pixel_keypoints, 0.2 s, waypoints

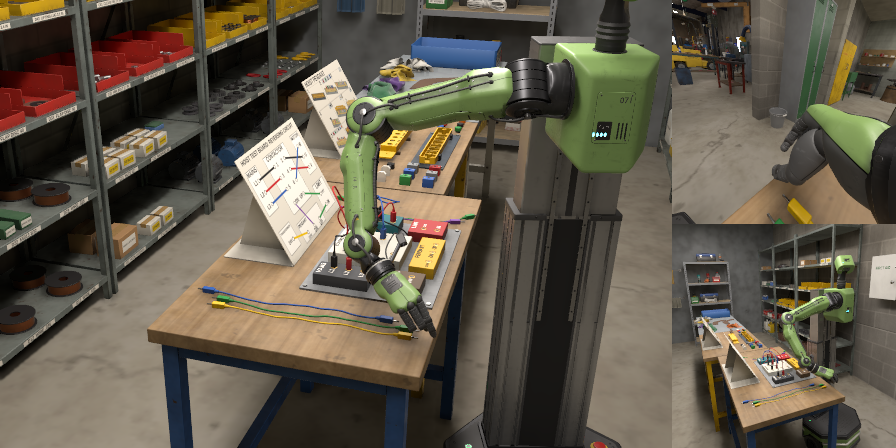R 191 216 1601, 53 82 24, 20 16 -97, 13, tips 15 27 124, 15 67 125, 6 44 74, -10 40 66. Base. Camera 1676, 1 -92 -40

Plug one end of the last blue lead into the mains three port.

R540581508571642507574648510t500500500i500500500m500499500r500500499 B500500500
